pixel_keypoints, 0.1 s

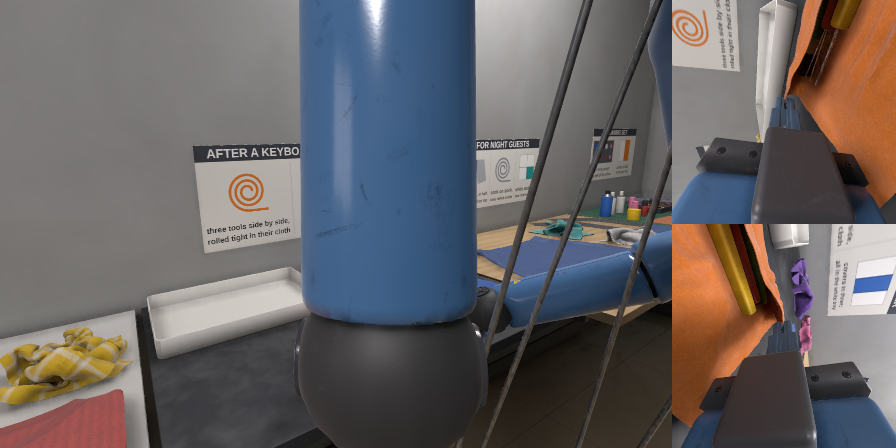R 153 177 799, -48 14 87, -18 -98 5, 2. L -36 206 688, -48 13 87, 18 98 -5, 2. Base. Camera 388, -4 -98 -20

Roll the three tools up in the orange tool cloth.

R609625492570635491568615494 L514677493485679492482657494
